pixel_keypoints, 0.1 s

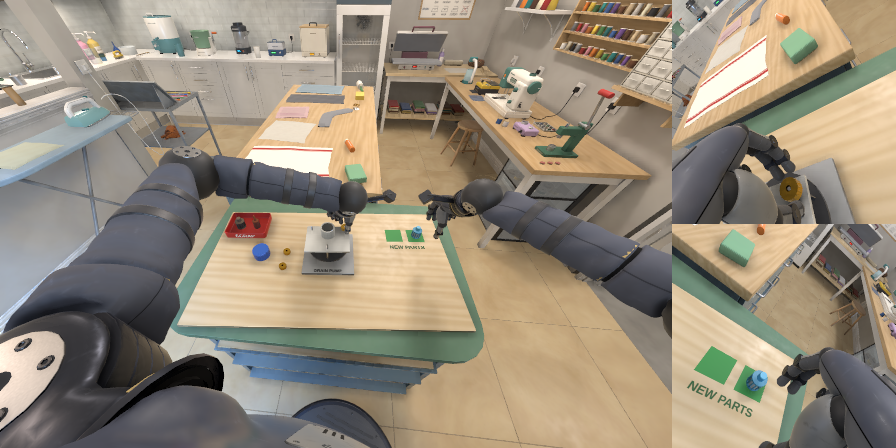R 295 4 672, 0 70 72, 12 -71 69, 59, tips 14 9 124, 24 84 126, 6 83 125, -10 40 66, -21 39 59. L 29 4 707, 1 70 72, 20 70 -68, 29, tips 15 -25 125, 24 -69 126, 7 -69 125, -10 -40 66, -21 -39 59. Base. Head 22 46. Camera 648, 0 -70 -72

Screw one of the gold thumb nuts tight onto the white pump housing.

R611453501599513506594489496t500500500i500500500m500501500r500500500l500500500 L509458505514510505502493504t500500500m500500500r500500500l500500500
